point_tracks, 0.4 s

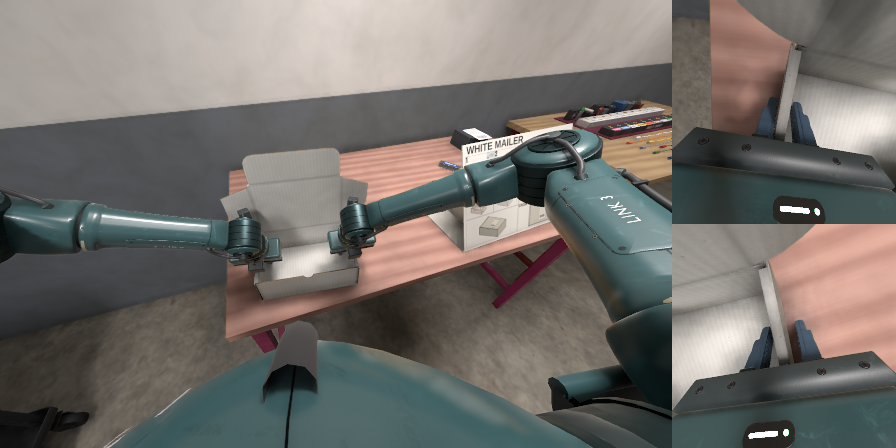R 33 73 640, -4 37 93, 98 -17 11, 33. L -196 99 611, -11 36 93, 98 -8 15, 20. Base. Head -8 45. Camera 529, 0 -71 -71
0: (351.0, 235.3, 0.529)
1: (337.6, 250.3, 0.637)
2: (355.7, 247.0, 0.643)
10: (253.5, 248.4, 0.500)
11: (270.9, 258.6, 0.615)
12: (255.6, 260.2, 0.608)
base: (0.000, 0.000, 0.000)
head: (-0.140, 0.787)

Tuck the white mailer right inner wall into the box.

0: (344.9, 232.8, 0.514)
1: (330.2, 247.3, 0.626)
2: (356.7, 242.0, 0.630)
10: (253.6, 251.1, 0.504)
11: (270.7, 259.9, 0.619)
12: (255.5, 261.5, 0.613)
